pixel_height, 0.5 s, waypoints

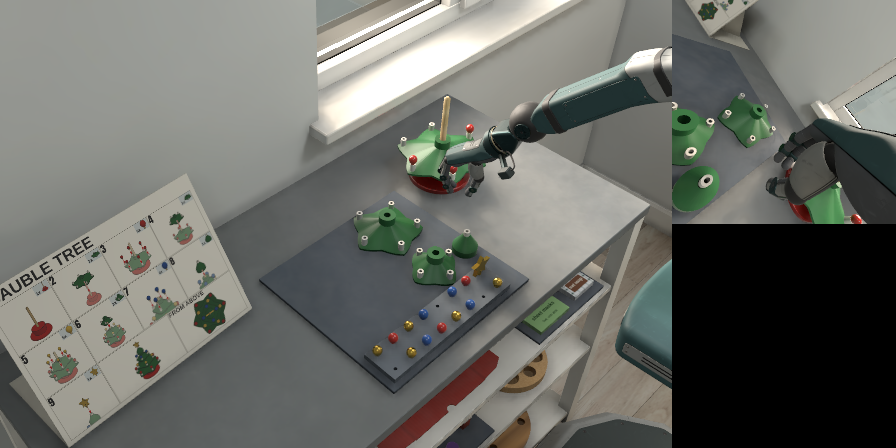R 257 1080 1257, 3 100 6, -89 -1 46, 22, tips 15 29 124, 23 65 125, 6 66 125. Camera 1195, 0 68 73, 100 0 0

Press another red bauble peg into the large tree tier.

R467258080505454498499t500500500i500500500m500500500
